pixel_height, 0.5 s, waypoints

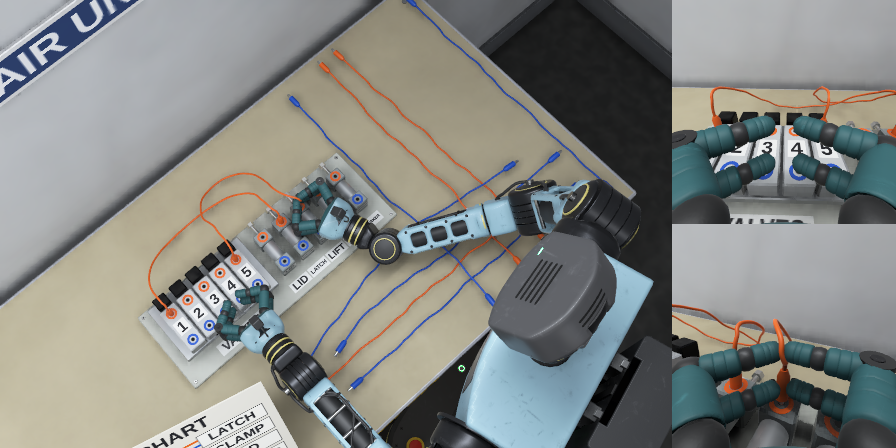R -163 1617 618, -88 -5 47, 47 -10 88, 0, tips 19 -8 107, 19 7 107, -19 9 107, -19 -11 106. L -275 1591 404, -67 17 73, 74 0 68, 13, tips 19 15 109, 19 -14 109, -19 -15 109, -19 15 109. Base. Camera 1703, -4 94 33, 100 4 0

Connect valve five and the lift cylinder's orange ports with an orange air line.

R290197087500500501516t500493502i500510503m500506503r500495502 L229296111500500500501t500500500i500500500m500500500r500501500 B500500500
